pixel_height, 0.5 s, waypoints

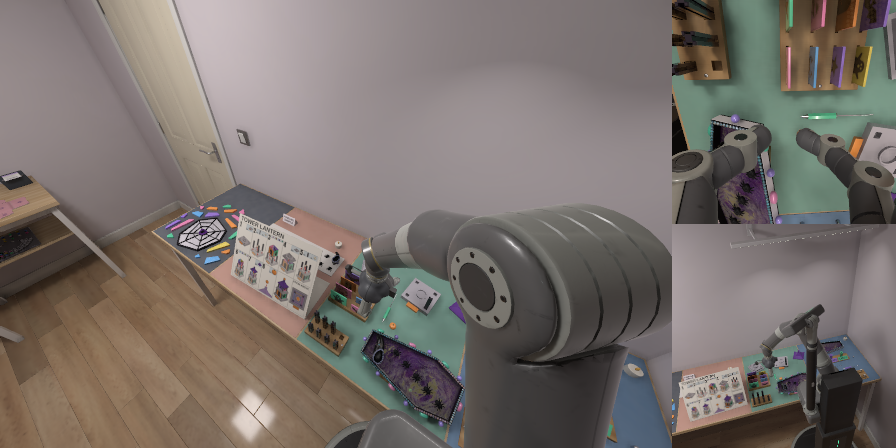R 122 706 387, 4 100 4, 60 -6 80, 23, tips 0 -24 175, 30 125 157, 0 22 178, -30 125 156. Base. Head 33 42. Camera 868, 0 66 75, 100 0 0

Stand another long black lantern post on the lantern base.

R336314143500493500501t500500500i500499500m500500500r500501500 B500500500
